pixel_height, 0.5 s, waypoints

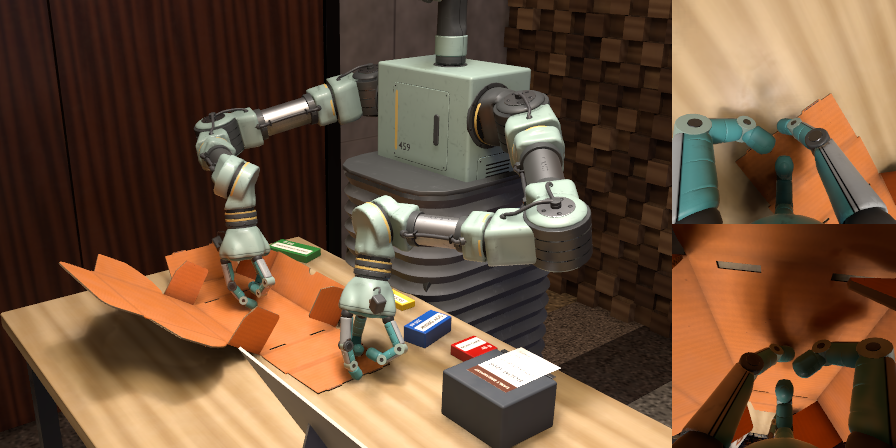R -168 644 1339, 9 96 -25, 98 -4 21, 13, tips 0 6 142, 17 9 108, -16 10 108. L 28 642 1090, -16 92 -37, -79 -34 -51, 10, tips 0 -1 146, 16 -9 108, -17 -9 108. Base. Camera 657, 0 34 94, 100 1 0

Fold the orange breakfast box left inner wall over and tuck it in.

R253309000501500499502t500486510i500500500m500499501 L356369016534501524499t500501501m500500500 B500500500
